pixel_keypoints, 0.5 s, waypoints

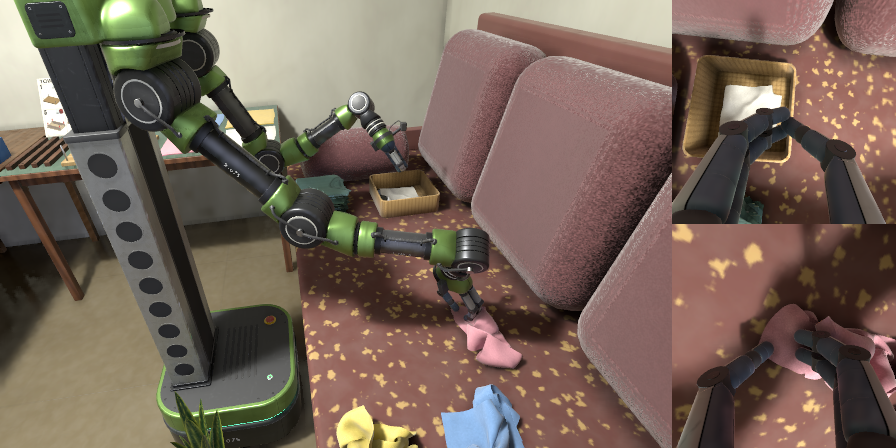R 311 211 988, 36 77 53, 62 23 -75, 22, tips 0 -20 145, 12 20 147, -12 19 147. L 215 -188 1315, 56 65 51, 14 54 -83, 0, tips 0 6 144, 12 -3 146, -12 -2 146. Base. Camera 1454, -5 -84 -55

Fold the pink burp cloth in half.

R615578500620625495631632503t500505500i500495500m500494500 L546372500t500501499i500501500m500501500 B501500500
